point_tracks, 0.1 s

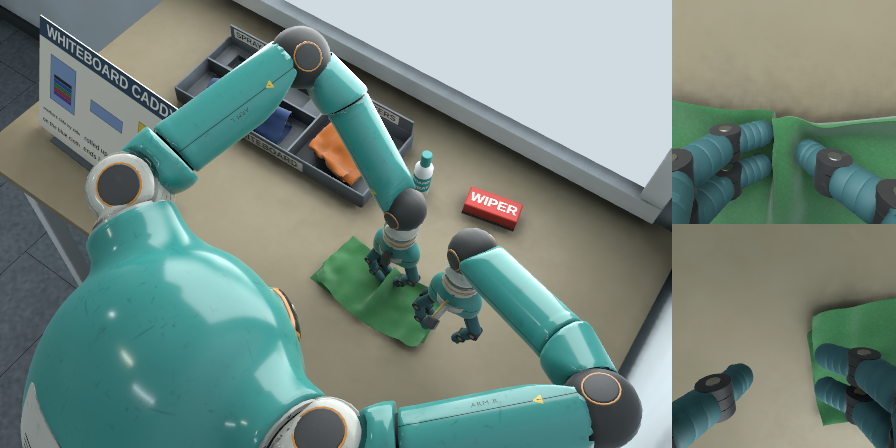R 185 177 1268, -6 58 81, -80 -51 30, 38, tips 0 -28 146, 12 27 147, -12 27 147. L 106 100 1409, -4 53 85, 80 52 -29, 13, tips 0 15 145, 12 -15 146, -12 -15 147. Base. Camera 1264, 3 -53 -85
0: (456.1, 290.7, 1.170)
1: (456.6, 335.2, 1.259)
2: (428.3, 316.7, 1.276)
3: (0.000, -0.028, 0.146)
4: (0.012, 0.027, 0.147)
5: (-0.012, 0.027, 0.147)
10: (396.7, 243.4, 1.308)
11: (397.2, 279.7, 1.405)
12: (383.0, 270.3, 1.414)
13: (0.000, 0.015, 0.145)
14: (0.012, -0.015, 0.146)
15: (-0.012, -0.015, 0.147)
base: (0.000, 0.000, 0.000)

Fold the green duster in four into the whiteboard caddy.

0: (456.3, 290.6, 1.170)
1: (456.8, 335.1, 1.259)
2: (428.4, 316.5, 1.277)
10: (396.4, 243.8, 1.310)
11: (395.0, 278.9, 1.408)
12: (384.3, 271.7, 1.415)
13: (0.000, 0.011, 0.145)
14: (0.012, -0.010, 0.146)
15: (-0.012, -0.010, 0.147)
